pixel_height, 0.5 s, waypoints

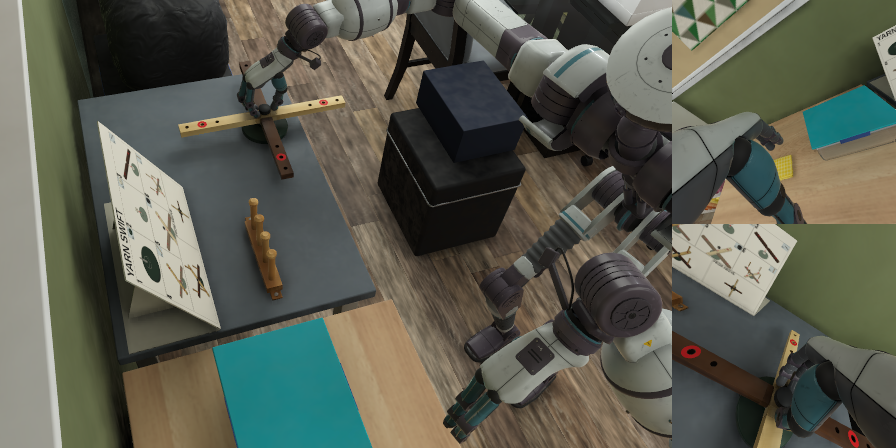R -106 1133 1277, 1 100 0, -96 1 -27, 31, tips 17 31 152, 34 83 154, 8 83 154. L 297 864 366, 0 100 0, 82 0 57, 119, tips 22 14 152, 30 -130 154, 6 -130 154. Base. Camera 1210, 6 78 62, 100 -8 0

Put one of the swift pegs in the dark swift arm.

R263105083500501500504t505499501i499503500m501502500 B500500500
